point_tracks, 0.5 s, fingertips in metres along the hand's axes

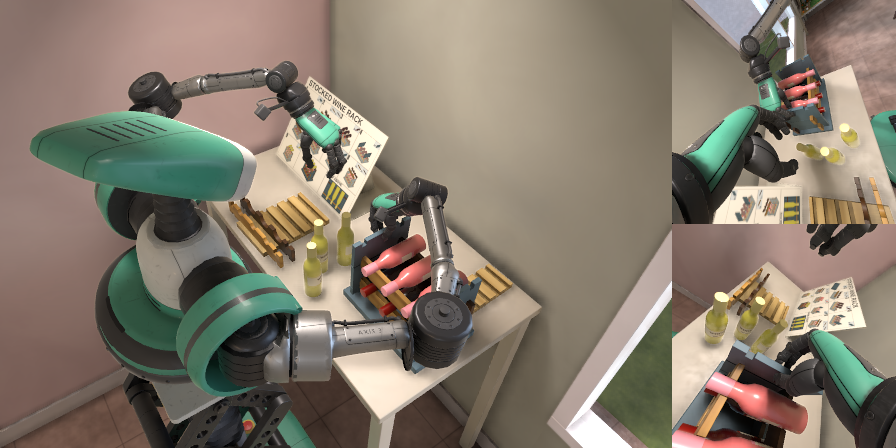R 111 21 1260, -3 72 69, -55 -59 59, 6, tips 16 36 125, 25 56 126, 6 57 125, -10 42 56, -21 38 54. L -35 -131 1219, -1 70 71, -86 -37 35, 41, tips 15 -19 124, 23 -75 125, 6 -75 125, -10 -40 66, -22 -39 59. Base. Camera 1093, 1 -71 -70
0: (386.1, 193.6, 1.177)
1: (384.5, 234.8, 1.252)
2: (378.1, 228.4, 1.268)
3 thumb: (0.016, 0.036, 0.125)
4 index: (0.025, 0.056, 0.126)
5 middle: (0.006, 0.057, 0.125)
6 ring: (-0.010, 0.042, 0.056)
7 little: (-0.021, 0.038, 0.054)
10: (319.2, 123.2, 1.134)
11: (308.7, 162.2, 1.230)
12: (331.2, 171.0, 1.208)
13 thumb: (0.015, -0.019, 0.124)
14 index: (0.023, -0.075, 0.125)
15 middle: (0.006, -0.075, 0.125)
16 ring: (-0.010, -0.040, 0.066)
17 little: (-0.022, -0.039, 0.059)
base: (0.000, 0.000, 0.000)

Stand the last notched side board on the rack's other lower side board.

0: (383.8, 193.1, 1.183)
1: (383.3, 234.6, 1.257)
2: (378.3, 229.8, 1.269)
3 thumb: (0.017, 0.050, 0.120)
4 index: (0.023, 0.049, 0.123)
5 middle: (0.006, 0.051, 0.122)
7 little: (-0.020, 0.038, 0.054)
10: (319.3, 123.3, 1.134)
11: (308.8, 162.3, 1.230)
12: (331.2, 171.0, 1.208)
17 little: (-0.021, -0.039, 0.059)
